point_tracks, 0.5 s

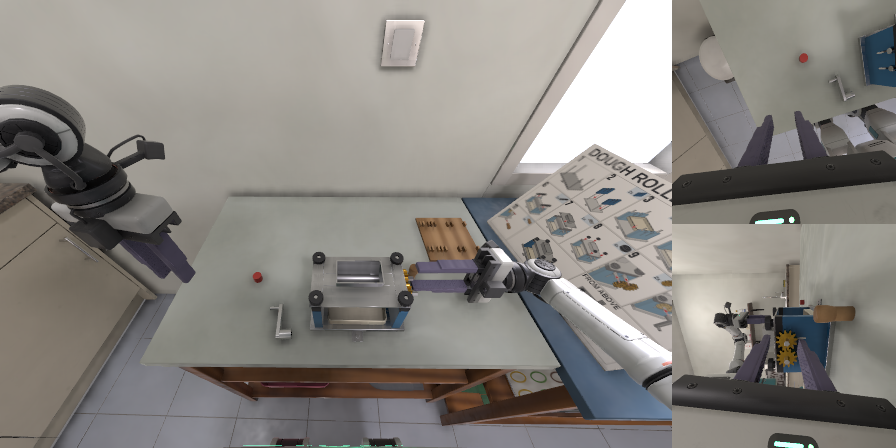R 184 116 491, -100 0 0, 0 80 59, 47. L -290 86 403, 0 70 72, 98 14 -14, 37. Base. Head 0 46. Camera 526, 0 -70 -72
0: (473.5, 275.6, 0.491)
1: (422.3, 265.1, 0.471)
2: (415.5, 285.5, 0.511)
10: (129.8, 224.5, 0.317)
11: (187.9, 273.3, 0.399)
12: (159.9, 268.1, 0.406)
base: (0.000, 0.000, 0.000)
head: (-0.001, 0.800)

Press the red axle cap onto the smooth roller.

0: (504.6, 255.0, 0.426)
1: (444.6, 250.1, 0.410)
2: (435.3, 262.7, 0.458)
10: (129.8, 224.5, 0.316)
11: (187.9, 273.4, 0.399)
12: (160.0, 268.1, 0.406)
head: (-0.003, 0.800)
